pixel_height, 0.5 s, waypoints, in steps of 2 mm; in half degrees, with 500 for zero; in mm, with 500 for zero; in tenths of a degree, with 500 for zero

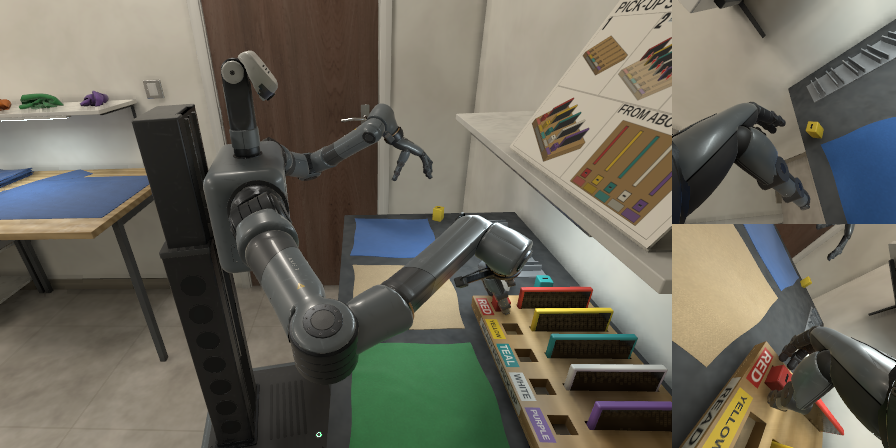R 335 529 654, 35 94 -2, 5 0 100, 47, tips 17 16 124, 27 81 124, 6 78 125, -13 41 64. L 235 427 1186, 0 100 0, -99 0 -15, 96, tips 17 13 122, 29 -106 123, 6 -107 125, -18 -107 121. Base. Camera 1379, -2 45 89, 100 5 0

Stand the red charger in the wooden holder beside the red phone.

R498295429500500500499t500500500i500497500m500500500r500499503 L411175476 B500500500
